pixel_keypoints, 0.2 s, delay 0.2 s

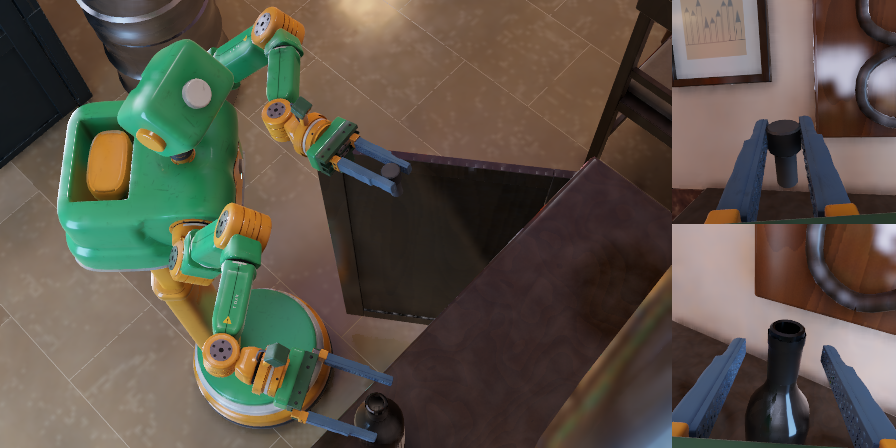R 56 255 1255, 95 31 -3, -30 88 -37, 70. L 87 -70 1315, 76 41 -50, -61 73 -32, 27. Camera 2712, -8 -41 -91

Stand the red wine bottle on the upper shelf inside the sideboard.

R466733499552748493542800505 L496382500554434503561419497
